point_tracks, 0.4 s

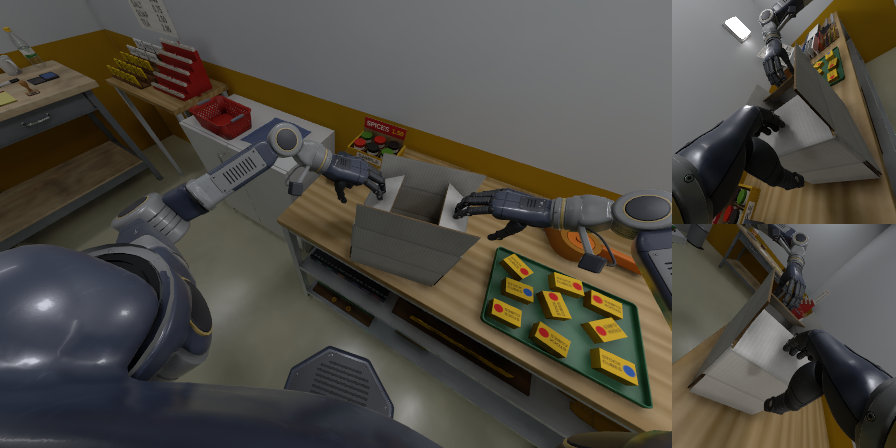R 335 3 537, -21 33 92, -83 -55 0, 83, tips 15 -2 124, 20 96 125, 4 96 125, -12 96 122, -28 97 106. L 66 -70 590, 34 48 81, -93 8 35, 83, tips 15 2 125, 20 -96 125, 4 -96 125, -13 -97 122, -27 -97 106. Base. Head 17 54. Camera 655, 0 -58 -81
0: (524.4, 204.3, 0.426)
1: (492.8, 236.4, 0.537)
2: (456.8, 212.5, 0.537)
3: (0.015, -0.002, 0.124)
4: (0.020, 0.096, 0.125)
5: (0.004, 0.096, 0.125)
6: (-0.012, 0.096, 0.122)
7: (-0.028, 0.097, 0.106)
10: (346.4, 165.1, 0.493)
11: (341.8, 198.6, 0.609)
12: (379.8, 194.0, 0.572)
13: (0.015, 0.002, 0.125)
14: (0.020, -0.096, 0.125)
15: (0.004, -0.096, 0.125)
16: (-0.013, -0.097, 0.122)
17: (-0.027, -0.097, 0.106)
base: (0.000, 0.000, 0.000)
head: (0.300, 0.945)

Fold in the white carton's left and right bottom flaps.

0: (491.3, 213.8, 0.474)
1: (485.5, 246.6, 0.566)
2: (444.2, 228.2, 0.594)
4: (0.021, 0.099, 0.124)
5: (0.004, 0.097, 0.125)
7: (-0.028, 0.097, 0.107)
10: (360.1, 183.4, 0.528)
11: (340.2, 209.0, 0.640)
12: (377.5, 211.3, 0.628)
14: (0.021, -0.099, 0.125)
17: (-0.027, -0.097, 0.107)
